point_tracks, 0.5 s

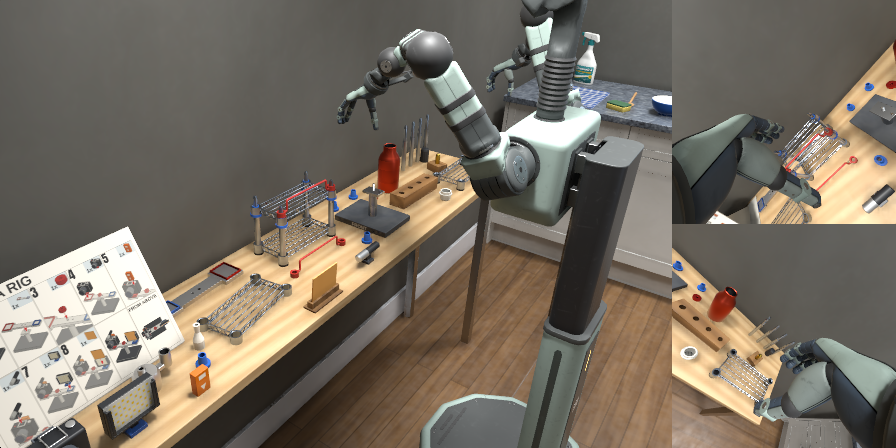R 542 -441 1909, -1 88 48, -70 -35 63, 61, tips 13 2 105, 18 76 106, 3 77 105, -10 77 102. L 65 -269 1532, -1 88 48, 79 30 -53, 81, tips 13 10 103, 18 -89 104, 3 -89 105, -11 -90 102. Base. Camera 914, 1 -87 -49
0: (503.9, 53.1, 1.851)
1: (509.4, 92.5, 1.884)
2: (488.0, 87.5, 1.935)
3: (0.013, 0.002, 0.105)
4: (0.018, 0.076, 0.106)
5: (0.003, 0.077, 0.105)
6: (-0.010, 0.077, 0.102)
10: (360.5, 76.8, 1.474)
11: (375.0, 125.8, 1.505)
12: (344.2, 118.0, 1.559)
13: (0.013, 0.010, 0.103)
14: (0.018, -0.089, 0.104)
15: (0.003, -0.089, 0.105)
16: (-0.011, -0.090, 0.102)
base: (0.000, 0.000, 0.000)

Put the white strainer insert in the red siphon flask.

0: (477.0, 79.2, 1.856)
1: (477.2, 117.3, 1.896)
2: (467.5, 112.9, 1.934)
3: (0.014, 0.029, 0.102)
4: (0.018, 0.060, 0.105)
5: (0.003, 0.068, 0.104)
6: (-0.010, 0.073, 0.102)
10: (361.0, 76.7, 1.473)
11: (375.4, 125.7, 1.504)
12: (344.5, 117.9, 1.558)
